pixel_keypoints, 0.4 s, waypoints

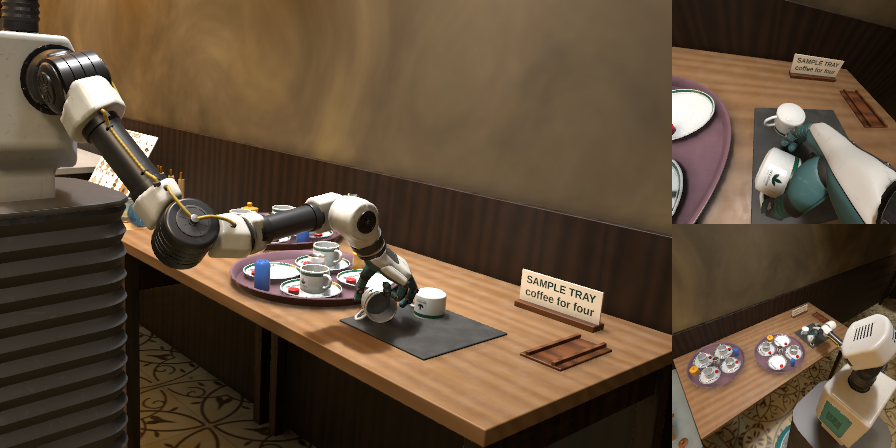R 91 150 1502, -22 82 54, 97 10 24, 78, tips 15 1 125, 24 93 126, 7 94 125, -10 40 66, -21 39 60. Base. Camera 1320, 5 -97 -22

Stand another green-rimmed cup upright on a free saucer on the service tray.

R559582469518613498567616497t500500500m500500500r500500499l500500500
